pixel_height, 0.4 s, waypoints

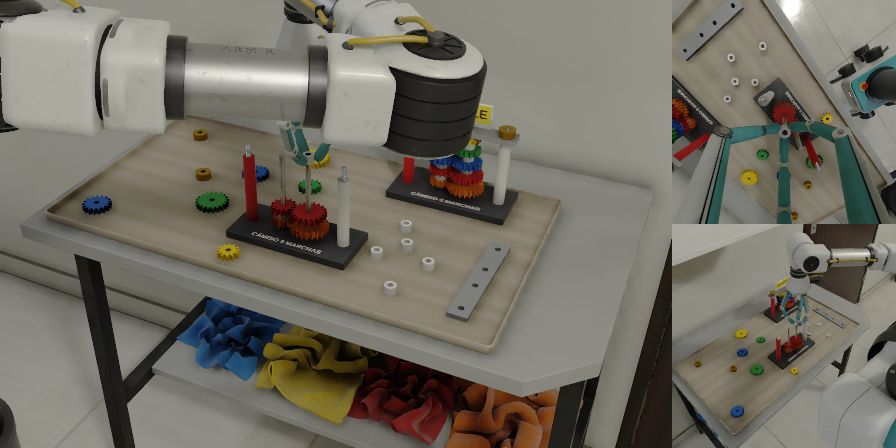R -37 578 1051, -1 100 0, -100 0 6, 13, tips 0 -12 199, 12 7 199, -11 7 199. Base. Camera 739, 0 55 83, 100 0 0

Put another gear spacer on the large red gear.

R309185108500500500488t500510497i485493495m514493494 B500500500
